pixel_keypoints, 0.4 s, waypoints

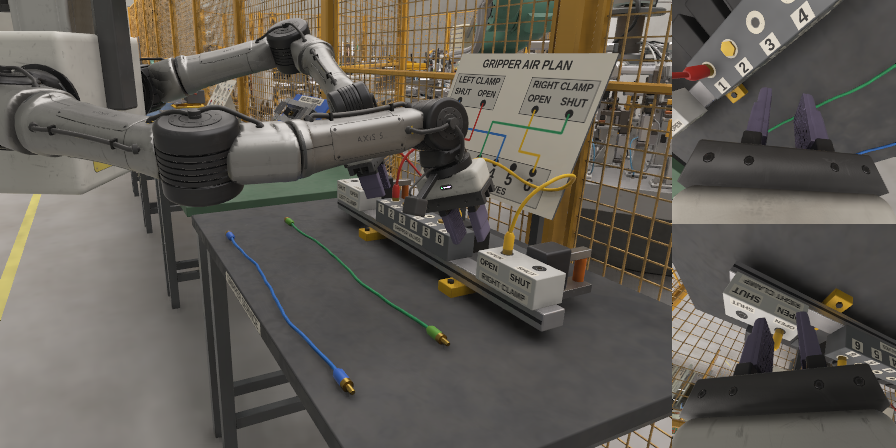R 204 10 790, 38 87 31, -78 12 61, 28. L 83 -73 1041, 32 87 36, -36 47 -81, 28. Base. Camera 409, 0 -95 -31

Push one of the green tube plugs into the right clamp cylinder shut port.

R601396517639504491607516473 L507351544503438562516425554 B500500500
